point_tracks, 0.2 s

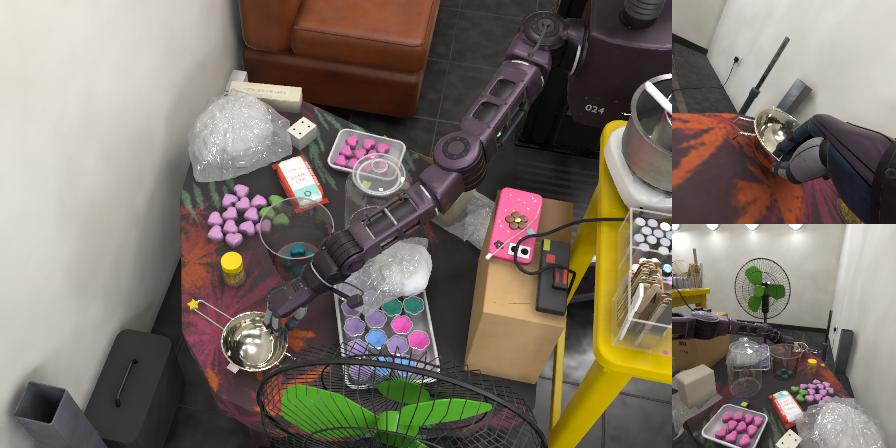R -101 198 1437, -23 73 64, -88 12 -45, 0, tips 13 32 105, 20 44 105, 6 44 105, -9 35 48, -18 35 44. Camera 1719, 0 -57 -82
0: (292.6, 286.3, 1.359)
1: (285.1, 329.6, 1.441)
2: (275.2, 331.6, 1.432)
3: (0.013, 0.032, 0.105)
4: (0.020, 0.044, 0.105)
5: (0.006, 0.044, 0.105)
6: (-0.009, 0.035, 0.048)
7: (-0.018, 0.035, 0.044)

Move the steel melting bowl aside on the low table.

0: (295.1, 287.6, 1.359)
1: (282.9, 325.8, 1.446)
2: (273.7, 328.8, 1.435)
3: (0.013, 0.039, 0.103)
4: (0.019, 0.041, 0.104)
5: (0.005, 0.040, 0.103)
6: (-0.009, 0.036, 0.048)
